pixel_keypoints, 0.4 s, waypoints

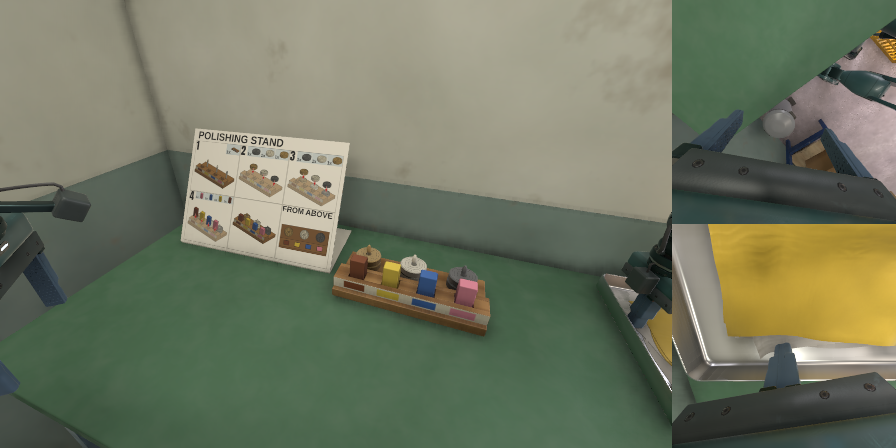R 562 180 576, 1 86 52, -11 51 -85, 0. L -330 118 331, 0 86 52, 33 49 -81, 109. Base. Head -6 31. Camera 472, 0 -85 -52

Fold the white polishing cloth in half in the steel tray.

R831568509792636508799648508 L135523502163742502221601501 E500500
